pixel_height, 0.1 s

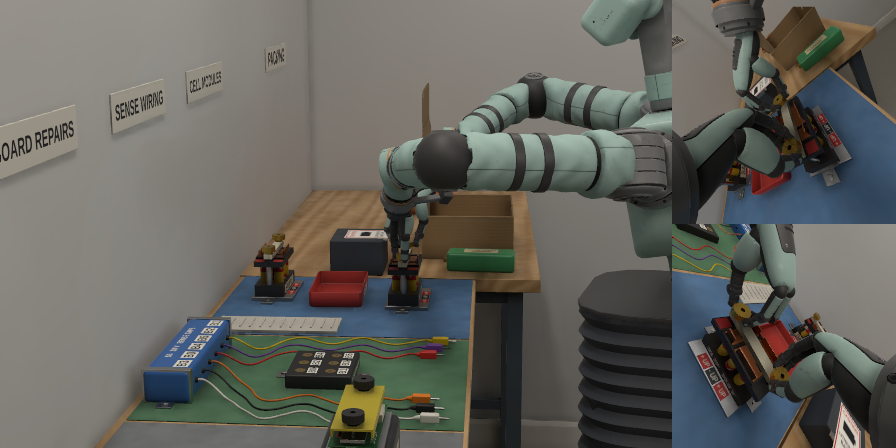R 129 485 2096, 0 100 -1, -98 0 -19, 16, tips 11 25 104, 20 51 105, 6 56 105. L 110 485 1995, 0 100 0, 10 0 -99, 16, tips 16 -25 104, 21 -56 105, 5 -51 104. Base. Camera 588, 0 21 98, 100 2 0

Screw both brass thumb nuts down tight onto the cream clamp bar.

R407241103500500500501t500499500i500501500m501501500 L400254103500501500501t500501500i499499500m500499500 B500500500
